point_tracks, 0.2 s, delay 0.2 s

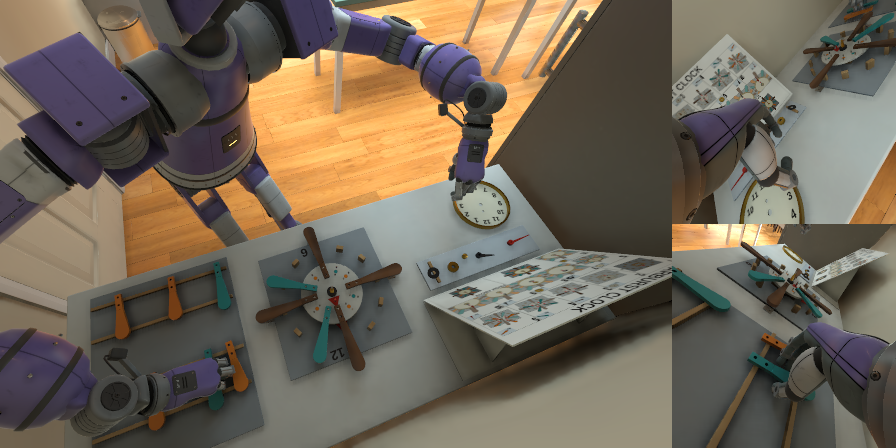R -268 327 687, -3 47 88, 94 -29 19, 28, tips 15 25 124, 24 68 125, 7 68 125, -10 40 66. L 296 -91 817, -3 47 88, 8 -88 47, 21, tips 17 -21 107, 17 -72 108, 6 -43 74, -10 -40 66. Base. Camera 785, 3 -48 -88
0: (190.2, 371.3, 0.582)
1: (199.2, 379.1, 0.683)
2: (221.9, 370.6, 0.692)
3: (0.015, 0.025, 0.124)
4: (0.024, 0.068, 0.125)
5: (0.007, 0.068, 0.125)
6: (-0.010, 0.040, 0.066)
10: (469.3, 156.6, 0.712)
11: (450.0, 180.8, 0.827)
12: (451.4, 194.1, 0.808)
13: (0.017, -0.021, 0.107)
14: (0.017, -0.072, 0.108)
15: (0.006, -0.043, 0.074)
16: (-0.010, -0.040, 0.066)
base: (0.000, 0.000, 0.000)

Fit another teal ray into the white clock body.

0: (190.1, 371.6, 0.582)
1: (200.9, 378.9, 0.684)
2: (220.1, 371.7, 0.692)
3: (0.015, 0.029, 0.124)
4: (0.024, 0.064, 0.125)
5: (0.007, 0.063, 0.125)
10: (469.2, 156.5, 0.712)
11: (449.9, 180.7, 0.827)
12: (451.4, 194.1, 0.808)
15: (0.006, -0.043, 0.073)
